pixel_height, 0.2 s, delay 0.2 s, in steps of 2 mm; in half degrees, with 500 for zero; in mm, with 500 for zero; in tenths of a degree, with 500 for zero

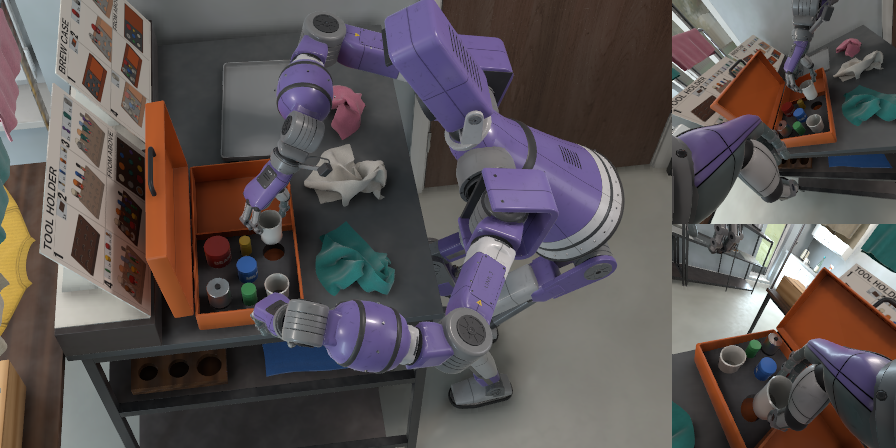R -164 1590 1158, 0 100 0, -82 0 -57, 45, tips 15 16 124, 24 76 125, 7 76 126, -10 42 56. L -120 1525 851, 0 100 0, 60 -1 -80, 32, tips 15 -23 124, 21 -70 126, 4 -70 125, -12 -70 122. Base. Camera 2507, -1 81 58, 100 2 0

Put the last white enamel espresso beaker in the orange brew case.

R270231440500496500486t501513498i499494499m500494499r500500500 L283331491500500500499t500500500m500500500r500499500 B500500500
